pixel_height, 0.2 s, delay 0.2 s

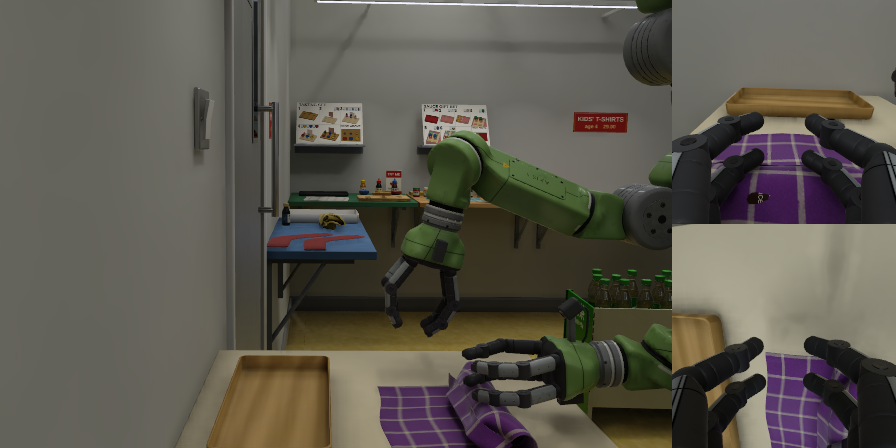R 121 278 1042, -25 97 -1, 97 25 4, 34, tips 18 -25 147, 18 25 146, -18 25 147, -18 -25 147. L 188 301 869, -100 8 -4, -4 0 100, 34, tips 18 25 146, 18 -25 146, -18 -26 147, -18 24 146. Base. Camera 372, 0 12 99, 100 -1 0

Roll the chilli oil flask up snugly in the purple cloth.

R411319094500500500501i500500500m500501500r500500500 L426377065500500499501t500500500i500499500m500501500r500500500 B500500500
